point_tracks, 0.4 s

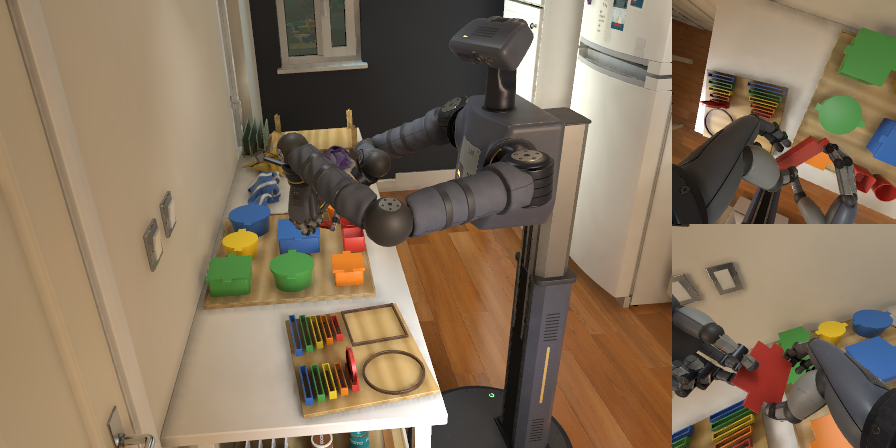R -45 -1 1479, -29 92 -25, -88 -15 45, 69, tips 16 6 125, 22 90 125, 4 90 125, -12 83 122, -27 85 109. L -57 -19 1418, 40 26 88, 25 -95 17, 30, tips 15 -25 125, 23 -69 125, 6 -70 125, -10 -40 66, -21 -39 59. Base. Camera 894, -5 -89 -45
0: (331.2, 181.0, 1.509)
1: (332.8, 225.2, 1.459)
2: (303.4, 220.1, 1.499)
3: (0.016, 0.006, 0.125)
4: (0.022, 0.090, 0.125)
5: (0.004, 0.090, 0.125)
6: (-0.012, 0.083, 0.122)
7: (-0.027, 0.085, 0.109)
10: (289.8, 201.4, 1.313)
11: (314.7, 206.1, 1.422)
12: (309.7, 224.9, 1.414)
13: (0.015, -0.025, 0.125)
14: (0.023, -0.069, 0.125)
15: (0.006, -0.070, 0.125)
16: (-0.010, -0.040, 0.066)
17: (-0.021, -0.039, 0.059)
base: (0.000, 0.000, 0.000)

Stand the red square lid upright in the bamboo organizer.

0: (331.4, 181.0, 1.508)
1: (330.4, 224.8, 1.461)
2: (306.0, 220.5, 1.495)
3: (0.019, 0.052, 0.115)
4: (0.020, 0.060, 0.122)
5: (0.005, 0.075, 0.123)
10: (290.6, 201.7, 1.315)
11: (315.2, 207.6, 1.424)
12: (310.6, 224.3, 1.416)
13: (0.015, -0.031, 0.125)
14: (0.023, -0.065, 0.125)
15: (0.006, -0.066, 0.125)
